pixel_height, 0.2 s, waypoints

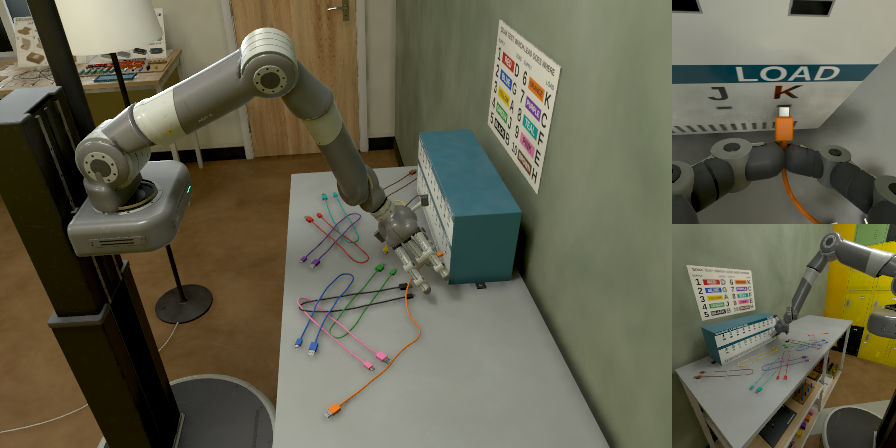R 203 836 1080, 67 74 -10, -8 -7 -99, 0, tips 0 -11 159, 30 111 168, 0 9 162, -30 110 168. Base. Camera 893, -3 55 83, 100 5 0

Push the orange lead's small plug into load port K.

R433257054500500500500t500503498i500499500m500495497r500500500 B500500500
